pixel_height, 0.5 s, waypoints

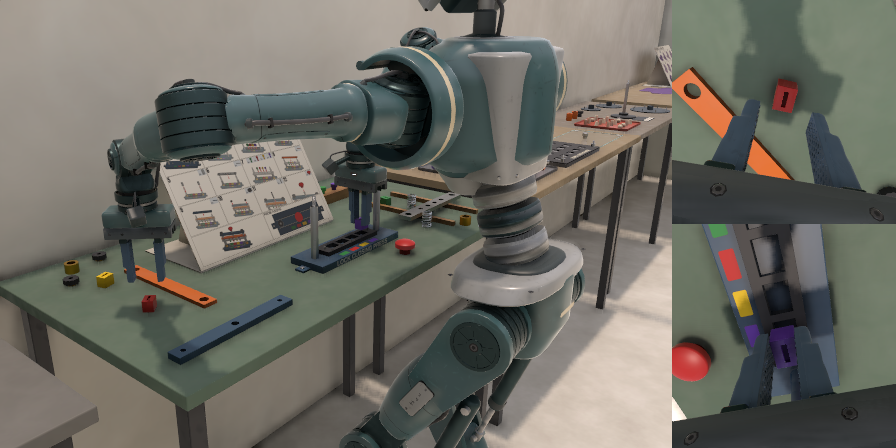R 52 440 1303, 0 100 -1, -78 0 63, 19. L -333 433 986, 1 100 0, -100 1 -5, 40. Base. Camera 502, 0 33 94, 100 0 0

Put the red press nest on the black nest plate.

R359227040500501501481 L148293029501500501500 B500500500
